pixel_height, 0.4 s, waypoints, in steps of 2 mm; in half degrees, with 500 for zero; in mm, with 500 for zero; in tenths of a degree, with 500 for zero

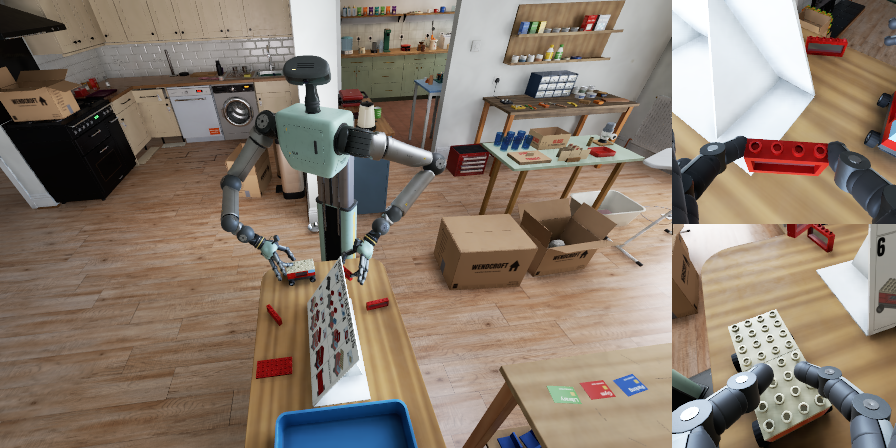R -231 969 991, 80 58 -15, -17 -1 -98, 15, tips 0 -17 145, 23 102 130, 0 15 147, -23 102 130. L 23 943 906, -63 57 -52, -64 0 77, 57, tips 0 41 145, 23 -89 140, 0 -34 146, -23 -79 145. Base. Camera 1883, -2 61 79, 100 3 0

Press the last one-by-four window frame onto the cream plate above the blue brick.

R290260457500500500501t500500501i500501499m500500500r500501499 L321255470500548500486t500470492i500500500m500542483r500500500 B500500500
